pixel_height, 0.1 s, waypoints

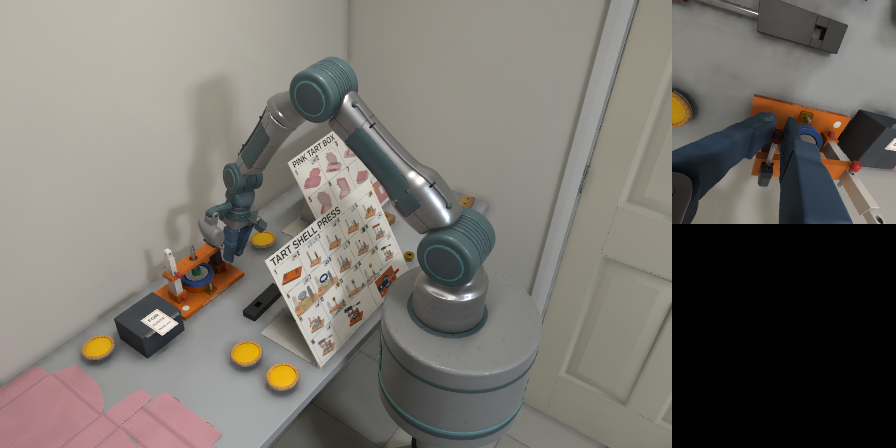R -288 1010 1205, -23 97 -5, -59 -18 -79, 12. Base. Camera 1119, 0 60 80, 100 0 0

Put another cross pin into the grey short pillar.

R225252109500500500488 B500500500
